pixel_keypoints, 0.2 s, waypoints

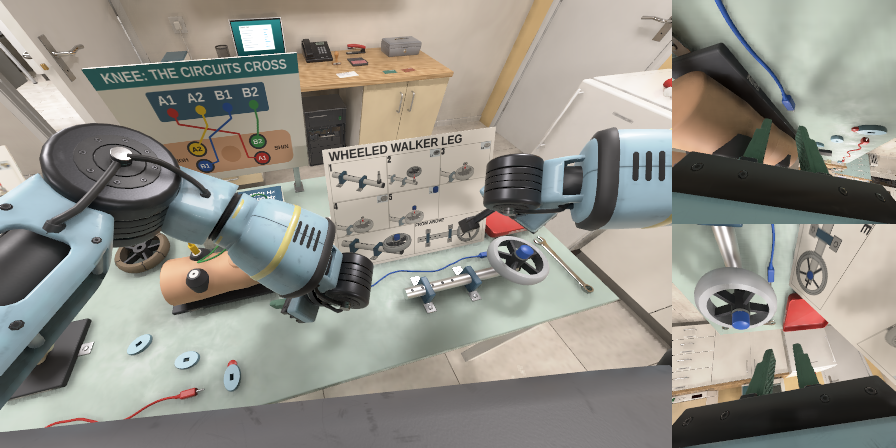R 387 -21 516, 62 18 76, -50 -67 55, 26. L -120 153 527, -68 30 67, -27 74 -61, 35. Base. Head -5 50. Camera 557, 0 -64 -77

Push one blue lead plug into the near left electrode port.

R677462500 L480595517
